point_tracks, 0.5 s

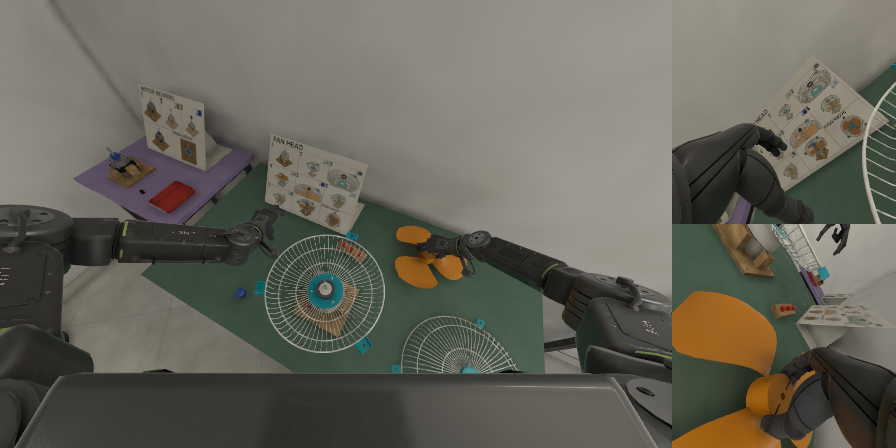R 337 107 813, 10 36 93, -92 -32 22, 47, tips 14 11 104, 19 71 107, 4 70 106, -8 34 49, -18 34 44. L -188 5 706, 1 24 97, -26 94 -23, 70, tips 13 3 104, 20 -80 106, 5 -81 106, -8 -34 55, -18 -33 50. Base. Head 0 54. Camera 789, 0 -58 -81
0: (438.9, 243.4, 0.702)
1: (437.4, 255.8, 0.805)
2: (418.6, 249.5, 0.820)
3: (0.014, 0.011, 0.104)
4: (0.019, 0.071, 0.107)
5: (0.004, 0.070, 0.106)
6: (-0.008, 0.034, 0.049)
7: (-0.018, 0.034, 0.044)
10: (263.0, 213.9, 0.590)
11: (270.7, 238.3, 0.696)
12: (279.8, 211.3, 0.717)
13: (0.013, 0.003, 0.104)
14: (0.020, -0.080, 0.106)
15: (0.005, -0.081, 0.106)
16: (-0.008, -0.034, 0.055)
17: (-0.018, -0.033, 0.050)
base: (0.000, 0.000, 0.000)
head: (0.001, 0.949)

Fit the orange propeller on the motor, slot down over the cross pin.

0: (439.3, 242.8, 0.698)
1: (435.6, 254.7, 0.803)
2: (420.8, 249.7, 0.815)
3: (0.013, 0.036, 0.099)
4: (0.019, 0.068, 0.107)
5: (0.005, 0.048, 0.100)
6: (-0.008, 0.034, 0.048)
7: (-0.018, 0.034, 0.043)
10: (262.9, 213.9, 0.590)
11: (270.6, 238.3, 0.696)
12: (279.8, 211.2, 0.717)
13: (0.013, 0.003, 0.105)
14: (0.020, -0.081, 0.106)
15: (0.005, -0.082, 0.106)
17: (-0.017, -0.033, 0.050)
head: (0.004, 0.950)
